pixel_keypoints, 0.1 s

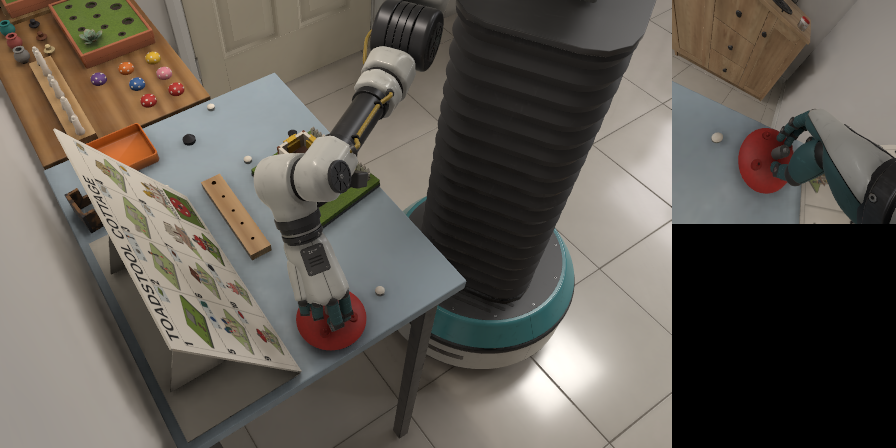R -8 127 942, 3 59 80, 40 73 -55, 32, tips 15 23 125, 24 70 126, 6 70 125, -10 40 66, -21 39 59. Base. Camera 1684, -2 -60 -80

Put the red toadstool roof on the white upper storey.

R491557500488601499500638501t500499500r500500500l500500500 B500500500
